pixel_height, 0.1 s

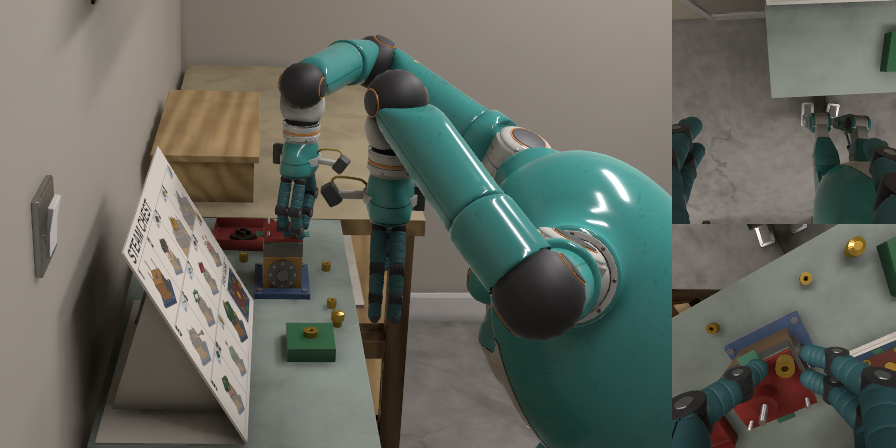R -32 672 1703, 1 100 0, -35 0 -94, 26, tips 0 -22 145, 12 21 146, -12 21 147. L 84 572 1262, 0 100 1, 4 -1 100, 126, tips 0 75 145, 12 -74 147, -12 -74 147. Camera 792, 2 36 93, 100 -4 0

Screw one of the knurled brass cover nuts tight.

R298224120500500500501t500500500i500500500m500500500 L383283220
